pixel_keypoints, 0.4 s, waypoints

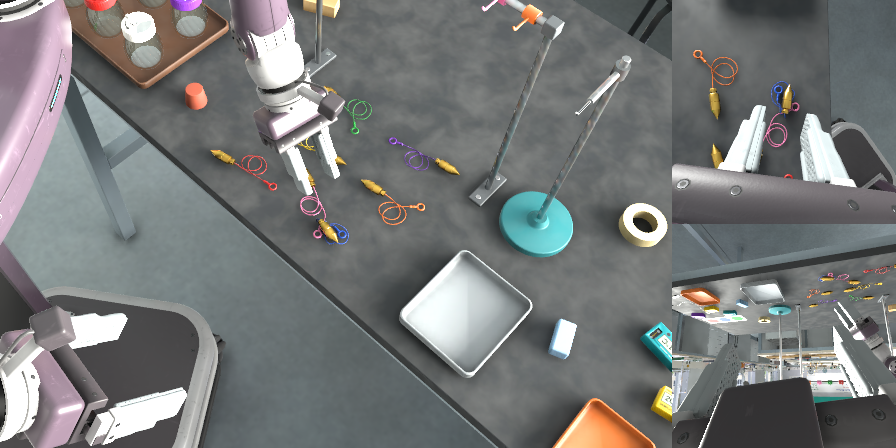R -187 133 697, 59 -3 81, -65 -60 46, 94. L -27 -67 1027, 28 76 58, -80 52 -30, 36. Camera 963, 4 -50 -87

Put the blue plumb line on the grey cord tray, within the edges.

R186747500336772500273648500 L458350520468471517497445517
